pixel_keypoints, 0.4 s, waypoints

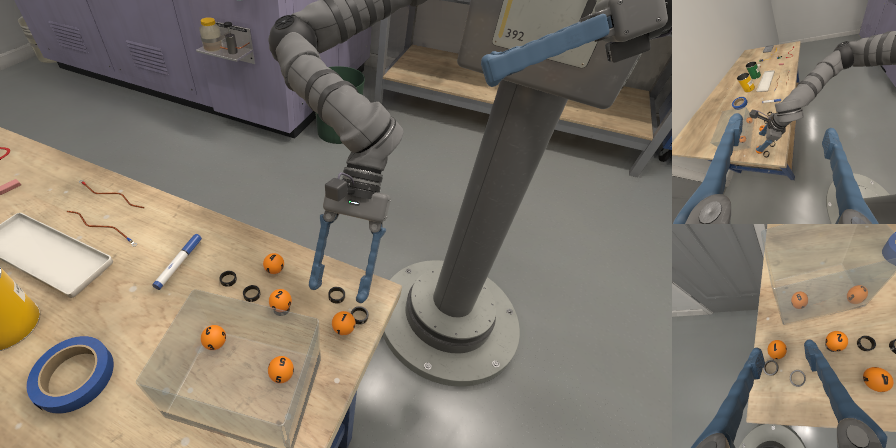R 6 101 662, -20 97 11, -95 -22 23, 64. L 205 -201 514, -85 23 48, 38 -38 84, 124. Camera 1425, 1 -70 -72

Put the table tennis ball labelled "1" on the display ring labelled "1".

R521541513530655515482633514 L768198500661259500656269500
